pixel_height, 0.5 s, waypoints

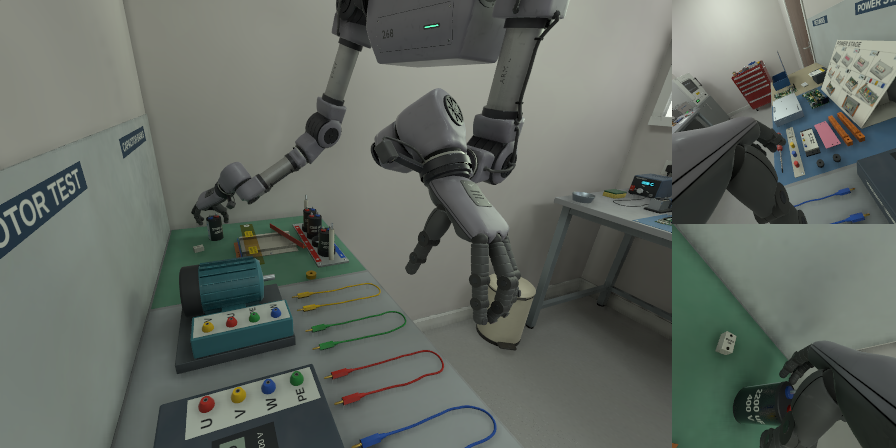R -424 426 1027, -7 89 45, -99 -2 -10, 68, tips 15 5 124, 24 88 125, 5 88 125, -11 40 66, -27 38 59. L 143 224 335, -16 98 -11, -52 1 85, 96, tips 15 12 123, 26 -105 124, 5 -106 125, -16 -106 122, -40 -102 103. Base. Camera 499, 1 39 92, 100 -2 0

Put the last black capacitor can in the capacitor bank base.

R213219073500500500480t500512500i499490500m500490500r500500500l500501499 L445286275 B500500500
